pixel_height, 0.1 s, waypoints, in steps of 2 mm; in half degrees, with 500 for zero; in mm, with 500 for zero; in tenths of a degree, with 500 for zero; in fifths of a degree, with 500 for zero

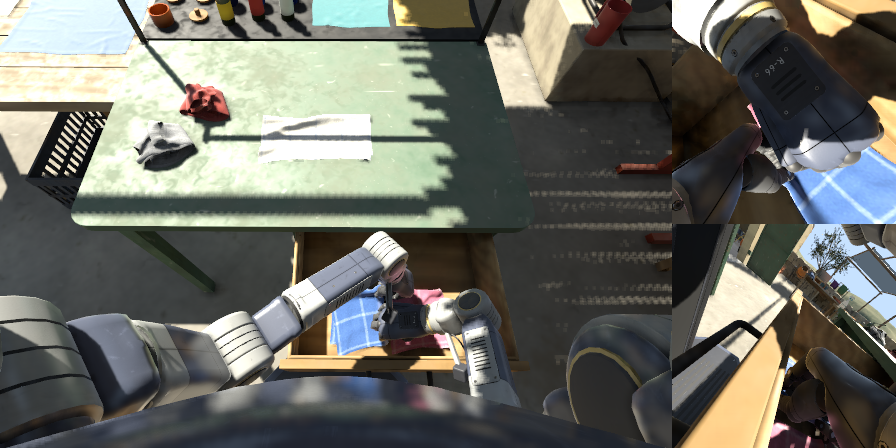R 111 810 105, -19 98 0, -98 -19 0, 0, tips 14 36 125, 21 50 126, 1 50 127, -12 47 121, -28 49 110. L 111 810 199, -39 92 0, -92 -39 1, 0, tips 15 -41 125, 21 -54 127, 5 -54 126, -13 -48 122, -27 -49 109. Base. Head 0 64. Camera 1480, 0 90 44, 100 0 0

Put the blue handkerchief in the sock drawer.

R383334334500500500501t505537482i497479490m504487493r500500500l500501500 L381294334500500500500t505462480i498524489m500512494r500500500l500500500 B500501500 E500496
